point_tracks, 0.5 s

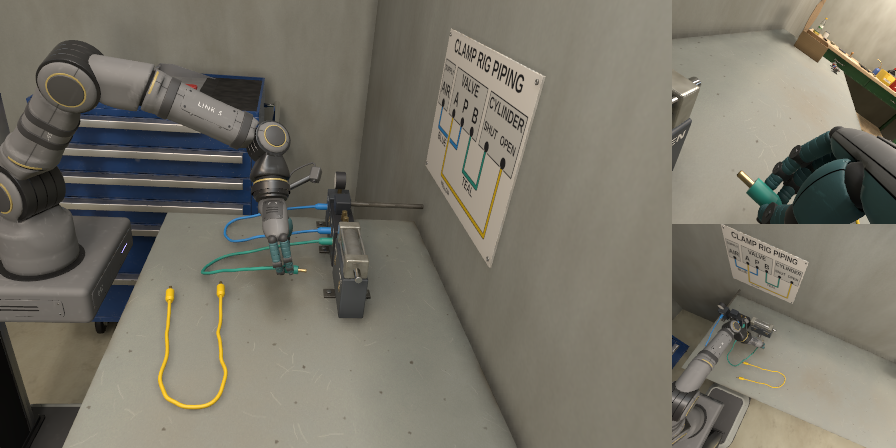R -85 71 849, 13 90 42, -3 43 -90, 9, tips 13 27 104, 20 50 105, 5 48 105. Base. Camera 571, 9 -87 -48
0: (272.8, 200.2, 0.798)
1: (286.2, 260.4, 0.862)
2: (284.3, 268.9, 0.836)
3: (0.013, 0.027, 0.104)
4: (0.020, 0.050, 0.105)
5: (0.005, 0.048, 0.105)
base: (0.000, 0.000, 0.000)

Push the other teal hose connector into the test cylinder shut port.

0: (280.9, 194.7, 0.878)
1: (292.1, 249.7, 0.942)
2: (293.1, 254.9, 0.925)
3: (0.014, 0.041, 0.100)
4: (0.019, 0.043, 0.103)
5: (0.005, 0.042, 0.102)
